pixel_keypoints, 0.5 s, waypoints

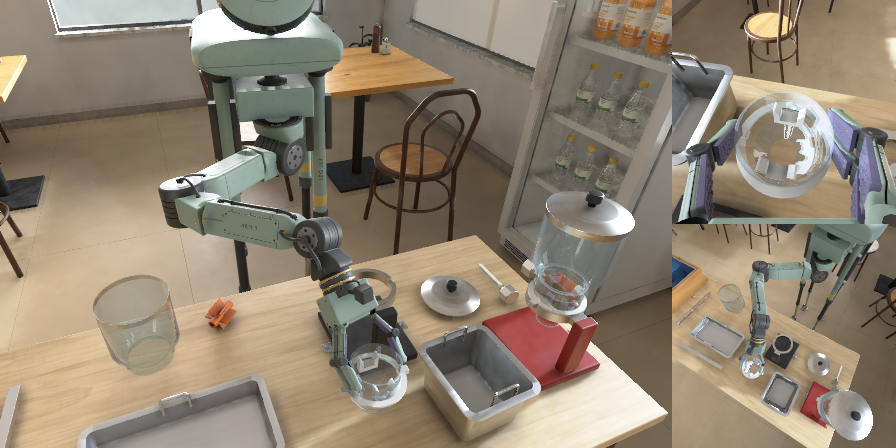R 68 245 778, 41 90 -13, -83 31 -46, 89. Camera 1554, 1 -82 -57

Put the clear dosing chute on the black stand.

R511502483564583480517617485
